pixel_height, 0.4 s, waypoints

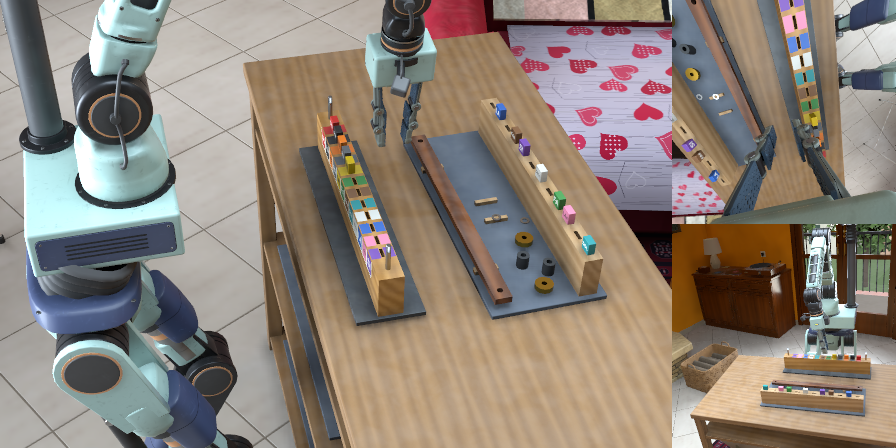R 80 989 1441, -4 99 16, -98 0 -22, 30. Base. Camera 1169, -1 63 77, 100 1 0

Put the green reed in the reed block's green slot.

R484143180490499497500 B500500500
